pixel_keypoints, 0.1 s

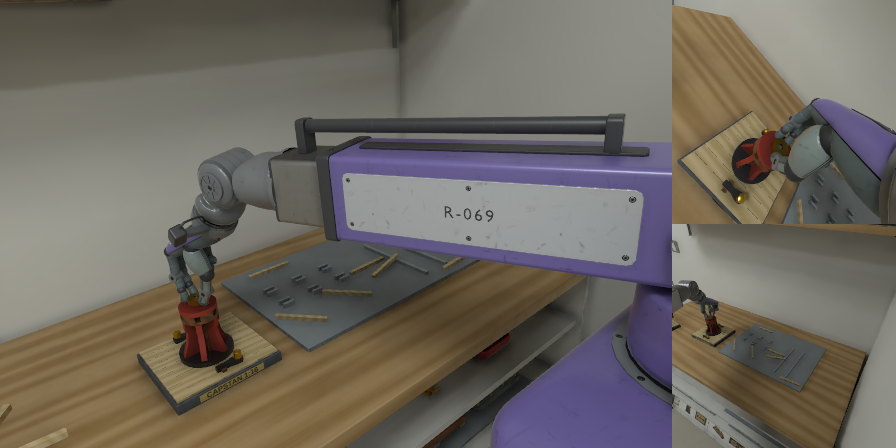R -221 111 758, 8 93 37, -80 -16 57, 19, tips 15 30 121, 24 65 123, 6 64 123, -8 30 74, -17 31 66. Base. Camera 498, -7 -93 -37

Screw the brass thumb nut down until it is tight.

R345499500362609503357599498t503525490i498486496m499486494r500499496l501499496 B500500500
